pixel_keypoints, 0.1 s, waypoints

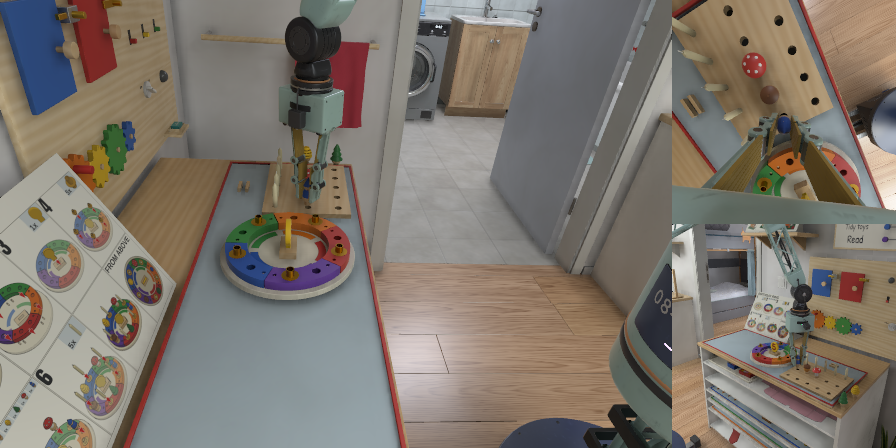R -67 -82 1052, -7 85 53, 85 33 -42, 24. Base. Camera 557, 6 -85 -52

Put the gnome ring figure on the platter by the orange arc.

R473367484466435483478441487 B500500500
